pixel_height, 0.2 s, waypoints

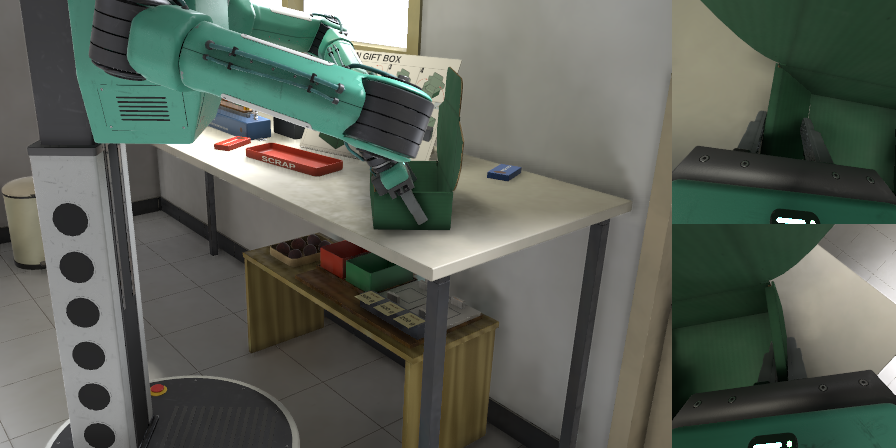R 165 454 1265, 52 85 -1, -1 0 -100, 9. L 165 430 1472, 54 84 -2, -1 -1 -100, 45. Base. Camera 483, 0 35 94, 100 0 0

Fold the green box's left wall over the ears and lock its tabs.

R419215028500500499491 L408182031501500500491 B500500500
